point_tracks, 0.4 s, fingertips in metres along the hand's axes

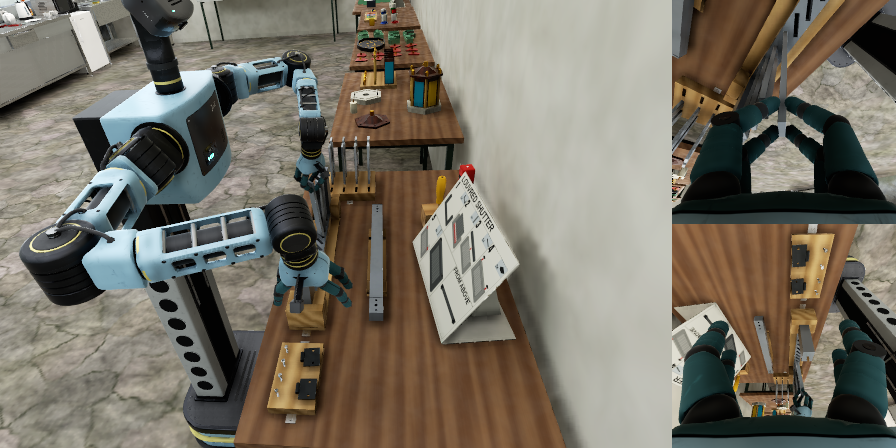R -44 129 768, 10 58 81, -99 0 12, 112, tips 19 -66 131, 19 66 131, -19 66 131, -19 -66 131. L -82 -125 1302, -7 62 78, -83 39 -39, 2, tips 18 8 130, 19 -11 130, -19 -11 130, -19 7 130. Base. Camera 892, -8 -81 -59
0: (301.1, 258.9, 0.671)
1: (346.5, 291.8, 0.761)
2: (277.7, 290.7, 0.776)
3 thumb: (0.019, -0.066, 0.131)
4 index: (0.019, 0.066, 0.131)
5 middle: (-0.019, 0.066, 0.131)
6 ring: (-0.019, -0.066, 0.131)
10: (310.1, 155.8, 1.209)
11: (306.4, 185.2, 1.298)
12: (312.4, 182.7, 1.306)
13 thumb: (0.018, 0.008, 0.130)
14 index: (0.019, -0.011, 0.130)
15 middle: (-0.019, -0.011, 0.130)
16 ring: (-0.019, 0.007, 0.130)
base: (0.000, 0.000, 0.000)

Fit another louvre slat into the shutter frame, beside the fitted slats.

0: (301.0, 258.9, 0.671)
1: (346.5, 291.8, 0.760)
2: (277.7, 290.7, 0.776)
10: (312.2, 159.5, 1.209)
11: (307.7, 187.5, 1.301)
12: (313.0, 185.3, 1.309)
13 thumb: (0.018, -0.003, 0.126)
14 index: (0.019, 0.006, 0.122)
15 middle: (-0.019, 0.007, 0.121)
16 ring: (-0.019, -0.010, 0.121)
